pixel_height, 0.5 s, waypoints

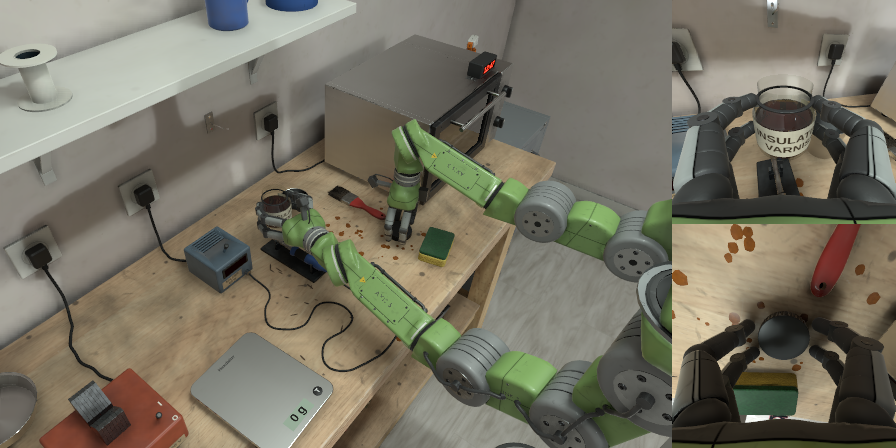R 172 847 934, 0 100 0, 35 0 94, 63, tips 18 -40 146, 18 39 146, -18 39 147, -18 -39 146. L -124 743 886, -59 11 80, 80 0 60, 57, tips 18 37 146, 18 -37 147, -18 -40 147, -18 41 146. Camera 865, 1 67 75, 100 -1 0

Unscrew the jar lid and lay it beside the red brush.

R399227017500500500501t500500500i500501500r500500500 L277206123500500500485t500495499i501508499m501514499r501485498
